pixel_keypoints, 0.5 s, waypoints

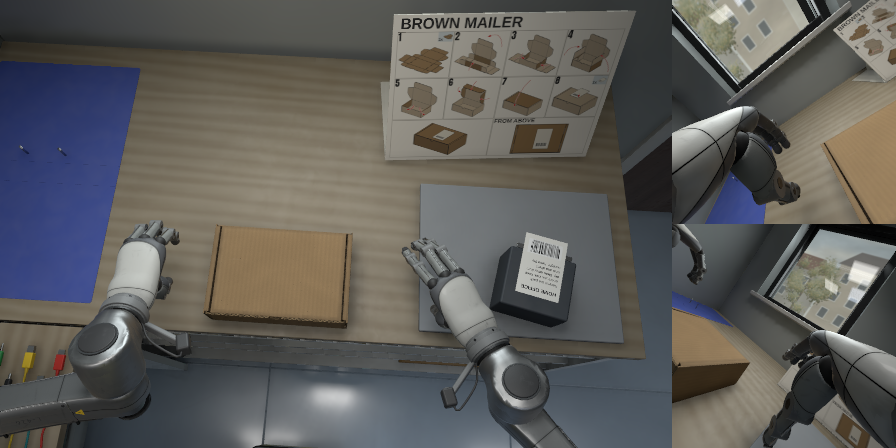R 146 97 905, -28 -21 94, -33 -89 -30, 104, tips 9 -9 133, 25 110 136, 6 113 136, -11 113 132. L -275 58 886, 0 -2 100, 0 100 2, 52, tips 12 -13 134, 25 -81 136, 7 -81 135, -11 -82 131. Base. Camera 1882, 0 -33 -94

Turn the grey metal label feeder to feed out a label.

R655610469634631470626524488t500500500i500502499m500500500r500500500 L295557500322573501320513499t501495500i500500500m500500500r500500500 B500500500
